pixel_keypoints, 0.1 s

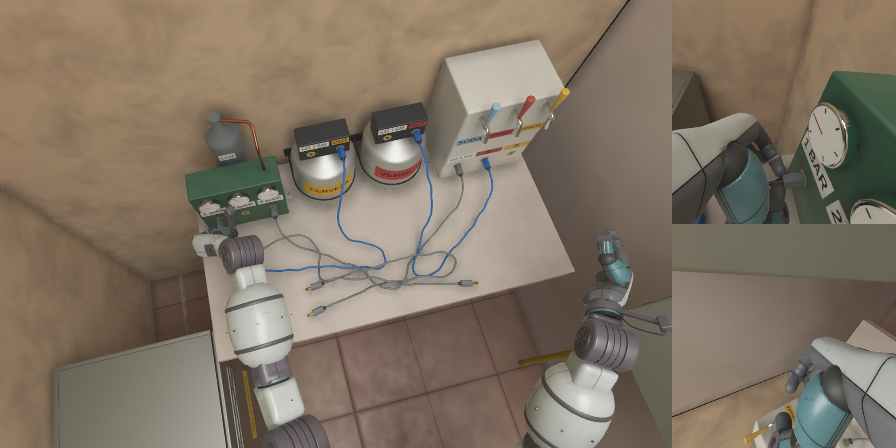R 577 11 943, -10 -99 12, 63 3 77, 17, tips 24 32 133, 25 85 136, 9 54 93. L -330 16 1263, 3 -31 95, 94 -30 -13, 0, tips 17 -42 132, 27 -70 133, 9 -55 80. Base. Camera 1243, 0 -37 -93

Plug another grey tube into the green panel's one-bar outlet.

R777589503766505501769505506t500500500i500500500m500500499 L371523502387500502381504502t510479490i504519490m500500499 B500500500
